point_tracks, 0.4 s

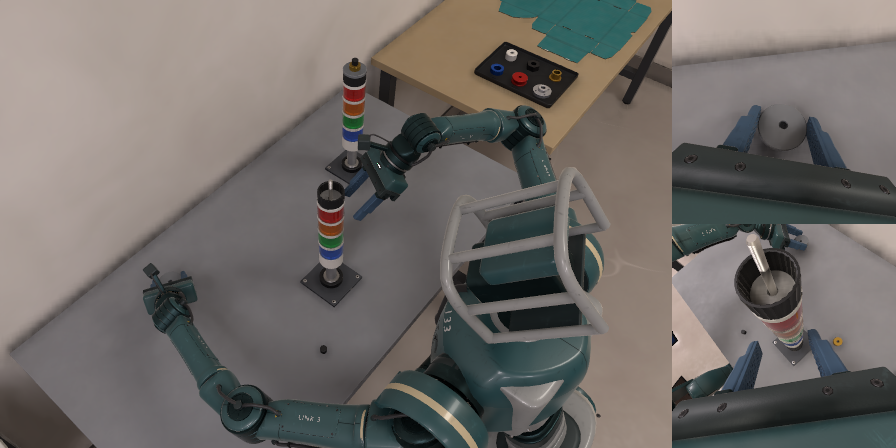R 39 -45 1238, -61 63 48, -32 -75 58, 58. L -401 136 1412, -28 -26 92, 94 -27 21, 57. Base. Camera 1239, 0 -61 -79
0: (390.6, 163.2, 1.180)
1: (359.9, 215.6, 1.216)
2: (347.5, 188.7, 1.261)
10: (169.6, 298.5, 1.301)
11: (184.6, 274.9, 1.420)
12: (152.7, 284.2, 1.404)
base: (0.000, 0.000, 0.000)

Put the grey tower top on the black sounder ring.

0: (382.7, 155.7, 1.208)
1: (366.4, 212.8, 1.243)
2: (344.4, 190.2, 1.281)
10: (183.8, 281.0, 1.238)
11: (201.8, 258.4, 1.356)
12: (170.7, 264.4, 1.345)
